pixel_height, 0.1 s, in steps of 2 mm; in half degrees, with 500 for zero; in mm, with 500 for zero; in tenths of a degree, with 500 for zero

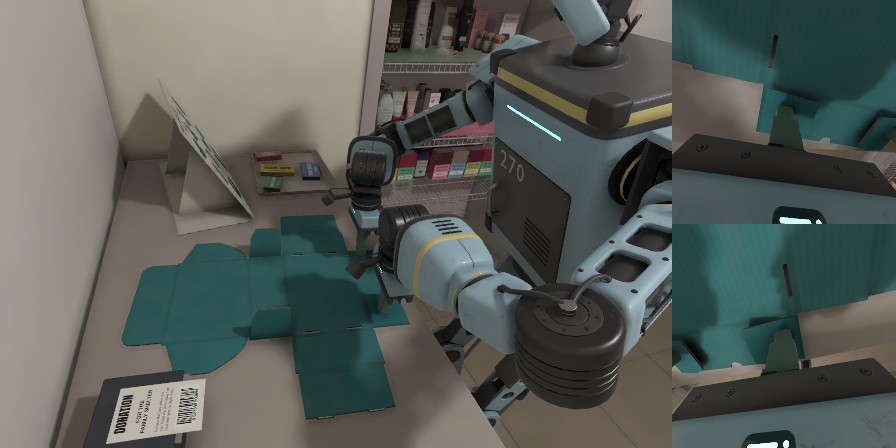R 103 578 740, 2 100 -7, -19 8 98, 0. L 140 575 556, -2 100 6, -21 -6 98, 0. Base. Camera 1459, 4 56 82, 100 -7 0

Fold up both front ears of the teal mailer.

R359246444504492502500 L388303455495500499500 B500500500
